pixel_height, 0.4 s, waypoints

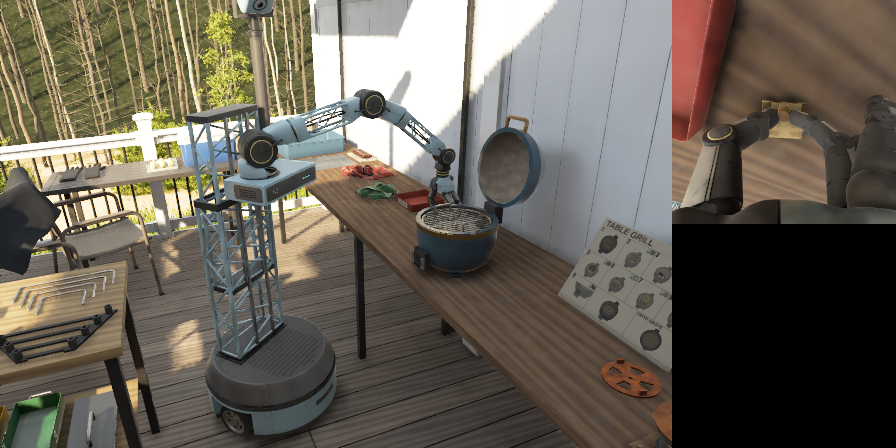R 466 862 2185, -2 100 2, 72 3 -69, 10, tips 0 -18 174, 30 111 168, 0 15 176, -30 111 167. Base. Camera 894, -2 38 92, 100 5 0

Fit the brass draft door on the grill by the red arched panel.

R439200079500500500490t500511497i500495503m500482493r500487508 B500500500
